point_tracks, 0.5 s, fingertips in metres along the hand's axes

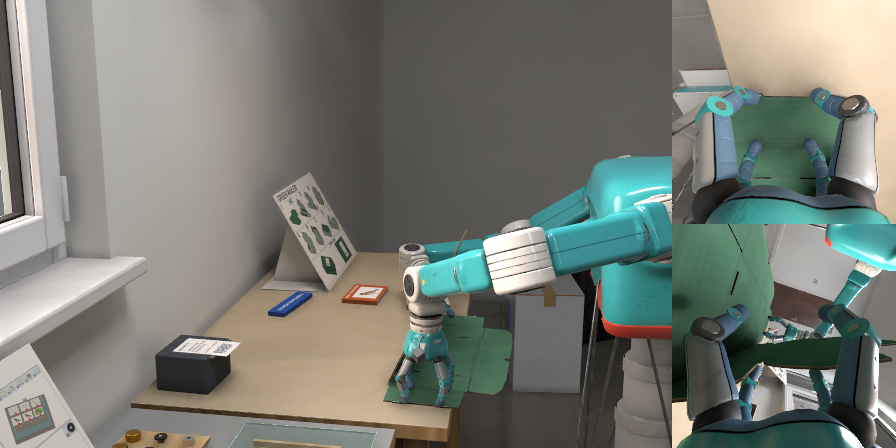R 243 166 1922, 23 34 -91, -45 -79 -41, 97, tips 0 -55 123, 55 0 123, 0 55 123, -51 0 125. L 169 318 1575, 1 98 21, -86 12 -50, 81, tips 0 45 123, 43 0 123, 0 -49 123, -45 0 123. Base. Camera 1410, -1 -98 -21
0: (423.3, 274.0, 2.031)
1: (450.2, 313.7, 1.946)
2: (430.1, 275.4, 1.898)
3 thumb: (0.000, -0.055, 0.123)
4 index: (0.055, 0.000, 0.123)
5 middle: (0.000, 0.055, 0.123)
6 ring: (-0.051, 0.000, 0.125)
10: (425.0, 330.7, 1.549)
11: (402.6, 396.8, 1.550)
12: (445.4, 385.1, 1.600)
13 thumb: (0.000, 0.045, 0.123)
14 index: (0.043, 0.000, 0.123)
15 middle: (0.000, -0.049, 0.123)
16 ring: (-0.045, 0.000, 0.123)
base: (0.000, 0.000, 0.000)

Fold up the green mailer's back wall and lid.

0: (421.1, 267.1, 2.029)
1: (439.1, 293.2, 1.910)
2: (396.1, 265.9, 1.915)
6 ring: (-0.054, 0.000, 0.123)
10: (425.5, 334.2, 1.550)
11: (403.3, 400.6, 1.550)
12: (446.2, 388.7, 1.600)
14 index: (0.051, 0.000, 0.123)
16 ring: (-0.053, 0.000, 0.124)
